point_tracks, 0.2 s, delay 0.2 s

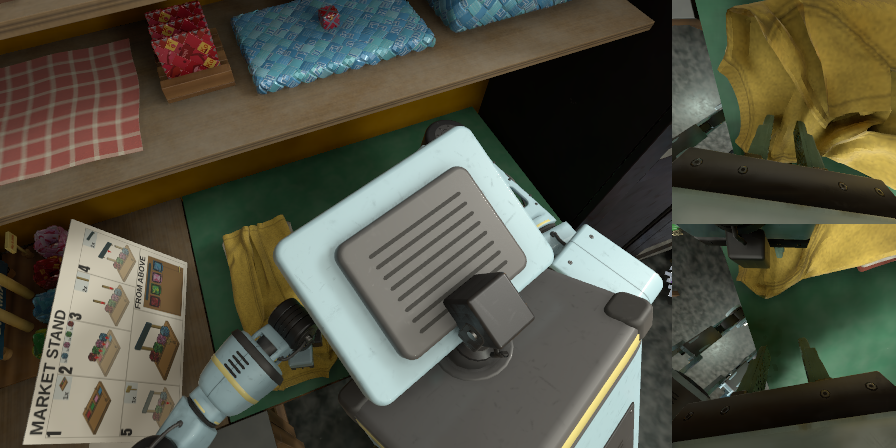R 61 193 883, -3 53 85, -35 -80 49, 40. L -70 286 948, 4 50 86, -10 -86 50, 28. Base. Camera 980, -4 -52 -86
0: (369.1, 291.8, 0.782)
1: (369.3, 327.2, 0.868)
2: (358.3, 301.6, 0.898)
10: (297.9, 335.1, 0.844)
11: (303.3, 338.7, 0.960)
12: (304.7, 360.2, 0.936)
base: (0.000, 0.000, 0.000)

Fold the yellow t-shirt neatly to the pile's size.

0: (369.3, 291.7, 0.782)
1: (369.5, 327.2, 0.868)
2: (358.5, 301.6, 0.898)
10: (298.0, 335.5, 0.846)
11: (303.4, 339.0, 0.962)
12: (304.8, 360.5, 0.937)
